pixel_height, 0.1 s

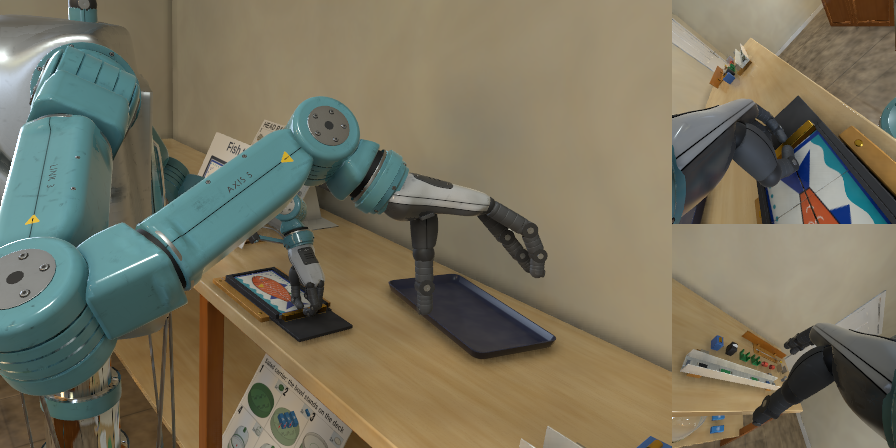R 163 239 600, 41 91 -9, 91 -40 10, 96, tips 15 -12 123, 21 106 124, 4 106 125. L -26 557 1171, 0 100 0, -58 0 82, 2, tips 19 -34 107, 19 -58 108, 7 -45 63. Base. Camera 572, 2 29 96, 100 -7 0

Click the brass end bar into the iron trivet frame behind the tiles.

R477282333t500500500i500500500 L304313015500500500499t500501500i500499500m500500499 B500500500
